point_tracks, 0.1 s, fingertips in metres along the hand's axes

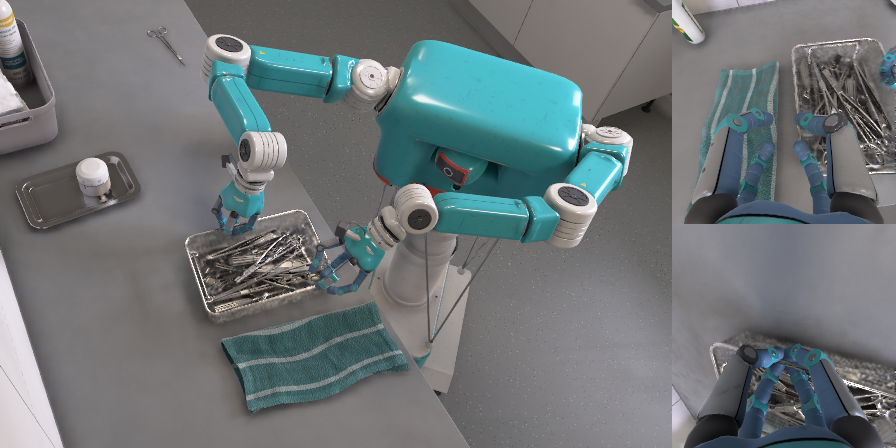R -214 10 1312, -38 67 64, 90 43 9, 3, tips 0 -9 122, 6 0 123, 0 8 122, -6 0 122. L -22 99 1195, -75 59 30, -64 -75 -14, 36, tips 0 25 124, 25 0 123, 0 -24 123, -25 0 123. Camera 2030, 13 -59 -80
0: (246.3, 186.0, 1.235)
1: (223.4, 225.5, 1.311)
2: (234.0, 230.4, 1.313)
3 thumb: (0.000, -0.009, 0.122)
4 index: (0.006, 0.000, 0.123)
5 middle: (0.000, 0.008, 0.122)
6 ring: (-0.006, 0.000, 0.122)
10: (373.3, 239.1, 1.160)
11: (313.1, 265.9, 1.191)
12: (332.7, 288.4, 1.199)
13 thumb: (0.000, 0.025, 0.124)
14 index: (0.025, 0.000, 0.123)
15 middle: (0.000, -0.024, 0.123)
16 ring: (-0.025, 0.000, 0.123)

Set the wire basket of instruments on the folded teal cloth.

0: (257.5, 187.6, 1.234)
1: (234.3, 226.8, 1.311)
2: (243.4, 231.0, 1.313)
3 thumb: (0.001, 0.014, 0.104)
4 index: (-0.030, 0.000, 0.087)
5 middle: (0.002, -0.027, 0.090)
6 ring: (0.026, 0.000, 0.092)
10: (369.9, 235.5, 1.163)
11: (309.2, 263.5, 1.187)
12: (328.9, 285.0, 1.200)
13 thumb: (0.000, 0.025, 0.123)
15 middle: (0.000, -0.025, 0.123)
16 ring: (-0.024, 0.000, 0.123)
